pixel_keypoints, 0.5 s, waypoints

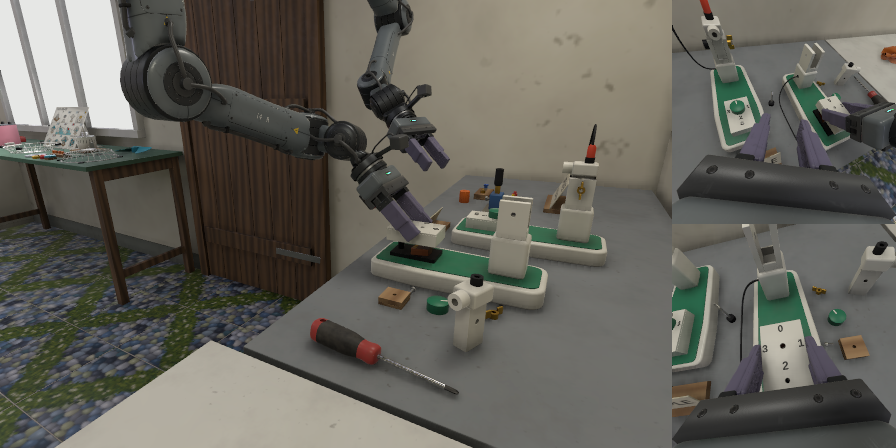R 148 5 718, 62 77 -12, -51 28 -81, 57. L 212 -134 845, 42 76 -49, -87 18 -46, 39. Base. Camera 1127, -2 -95 -32

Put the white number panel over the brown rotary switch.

R539437505586503502574520509 L568353500586408500607404500 B500500500
